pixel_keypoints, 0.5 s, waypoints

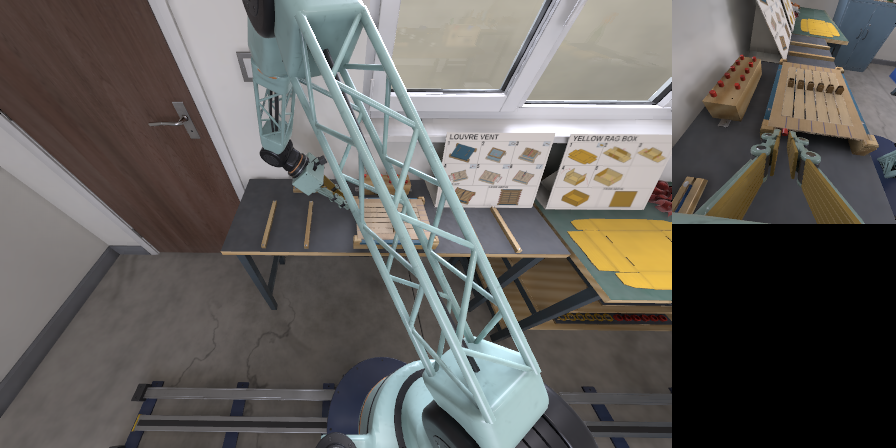R 44 -88 916, 70 45 55, 0 77 -64, 15. Base. Head 0 50. Camera 707, 0 -64 -77

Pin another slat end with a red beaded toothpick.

R497418459513445476514457468 B500499500 E503500
